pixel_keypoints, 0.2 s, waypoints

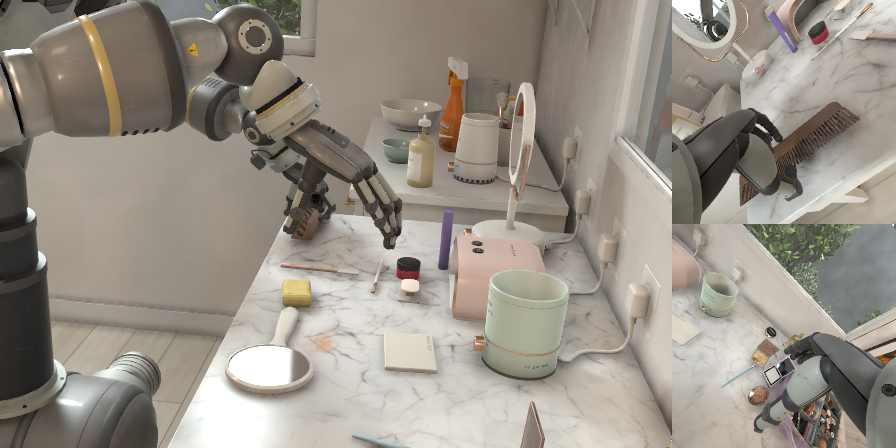R 4 5 807, -5 94 34, 99 9 -9, 81, tips 13 -10 103, 18 89 104, 3 90 105, -11 90 102, -24 88 86. L -52 -5 1562, -5 94 34, -99 -8 9, 22, tips 13 -15 91, 14 -62 92, 5 -37 55, -8 -35 48, -18 -35 44. Camera 545, 5 -94 -34

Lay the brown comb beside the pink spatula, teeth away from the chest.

R510329500 L476405495466494494480496496t500492498i501508498m500499498r500499498l500500500
